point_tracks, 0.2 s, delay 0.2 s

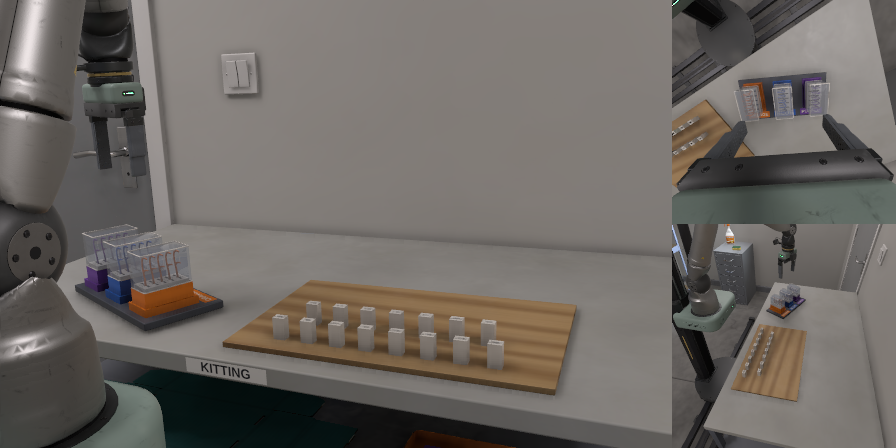R -327 -90 1032, 4 97 24, -66 -15 74, 110. Base. Camera 359, -5 -97 -23
0: (109.8, 82.8, 1.003)
1: (138.6, 167.2, 0.984)
2: (102.1, 159.9, 1.079)
base: (0.000, 0.000, 0.000)

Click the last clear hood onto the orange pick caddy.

0: (110.8, 82.9, 1.001)
1: (139.5, 167.4, 0.982)
2: (103.1, 160.3, 1.077)
